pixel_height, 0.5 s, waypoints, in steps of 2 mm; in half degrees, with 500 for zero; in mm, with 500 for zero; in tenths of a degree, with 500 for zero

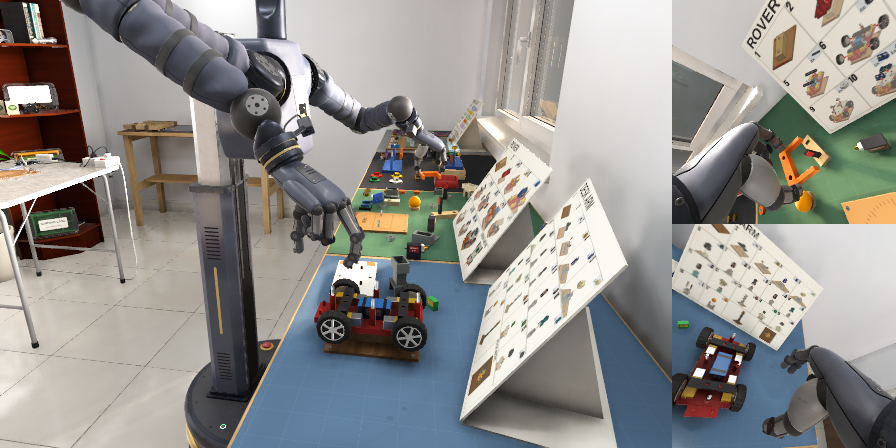R -18 264 631, 0 100 0, 87 0 -50, 76, tips 15 1 125, 24 92 125, 6 92 126, -10 40 66, -21 39 60. L 287 313 1383, 0 97 25, -100 1 -3, 33, tips 17 -14 124, 16 -78 125, 6 -45 63, -10 -43 56, -22 -42 51. Base. Camera 1216, 0 33 94, 100 0 0

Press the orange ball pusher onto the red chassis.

R323250476500500500500t500500500i500500500m500500500r500500500l500500500 L430182456498554500485t502464491i503534490m500500500r500501500l500500500 B500500500
